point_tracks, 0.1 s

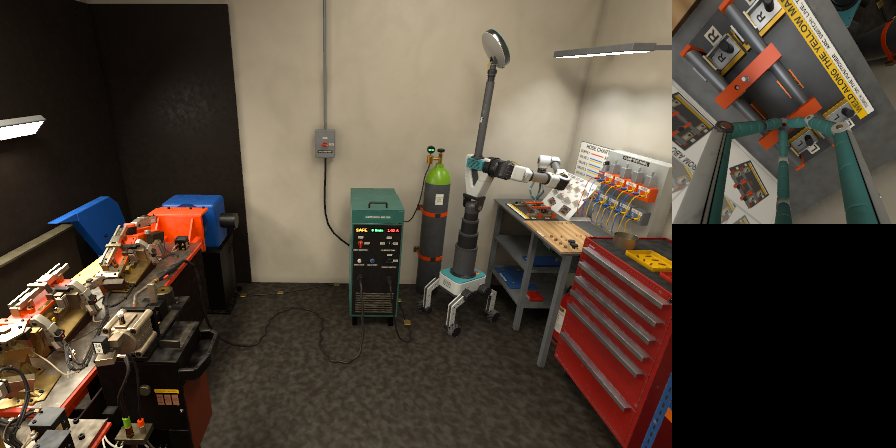R 1542 -199 2948, -1 93 36, -32 -34 88, 10, tips 0 -10 198, 10 6 198, -11 5 198. Base. Camera 1830, 0 -93 -36
0: (538.2, 182.1, 2.905)
1: (536.6, 197.8, 2.935)
2: (533.5, 196.7, 2.961)
3: (0.000, -0.010, 0.198)
4: (0.010, 0.006, 0.198)
5: (-0.011, 0.005, 0.198)
base: (0.000, 0.000, 0.000)

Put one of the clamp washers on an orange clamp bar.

0: (537.2, 181.9, 2.921)
1: (535.2, 197.3, 2.956)
2: (533.2, 196.6, 2.974)
3: (0.000, -0.004, 0.196)
4: (0.000, 0.000, 0.194)
5: (0.001, 0.000, 0.194)
